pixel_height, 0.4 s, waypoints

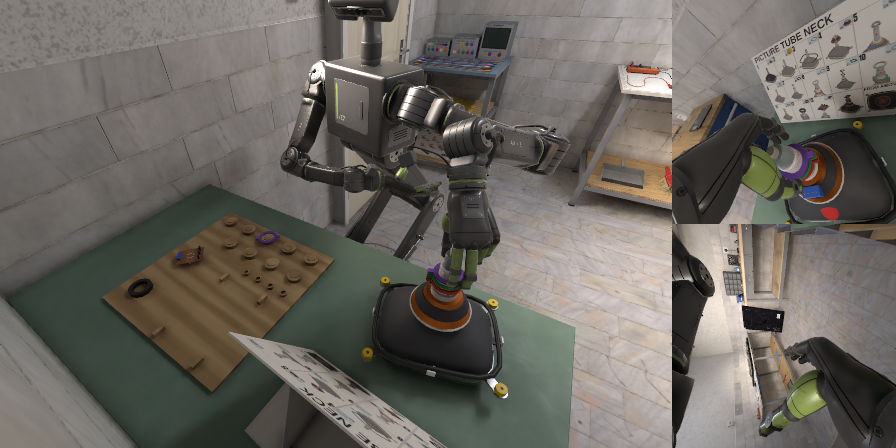R 261 477 863, 80 -34 50, 59 59 -55, 96, tips 15 -12 123, 21 106 124, 4 106 125, -13 107 122, -28 104 102. L 195 416 396, -1 100 -2, 4 2 100, 61, tips 15 -8 124, 24 -84 125, 6 -85 125, -10 -41 59, -22 -40 54. Base. Camera 650, -2 62 78, 100 3 0

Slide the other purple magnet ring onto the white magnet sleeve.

R424169173500500500500 L427244273500500500521t500510500i500488500m500489500r500500503l500500503 B500500500
